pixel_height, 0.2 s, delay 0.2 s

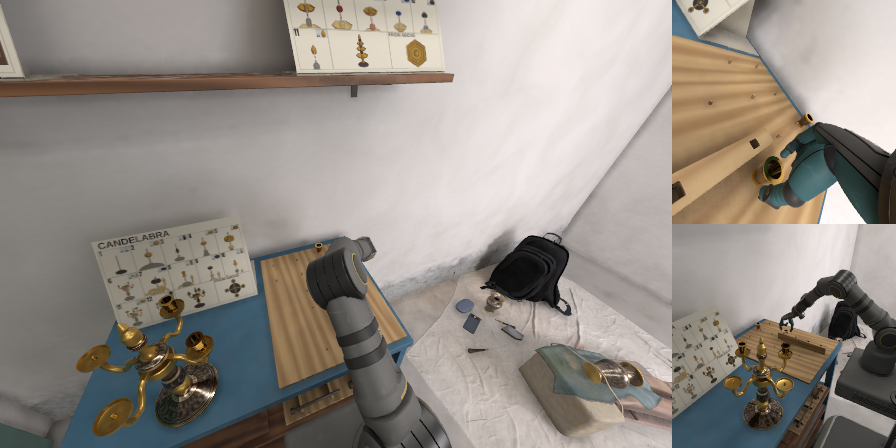R 13 652 588, 0 100 0, -58 0 81, 28, tips 13 11 105, 12 67 106, 5 36 62. Base. Camera 707, 0 59 81, 100 0 0

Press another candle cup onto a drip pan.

R338273040500500500499t500500500i500500500m500500500 B500500500
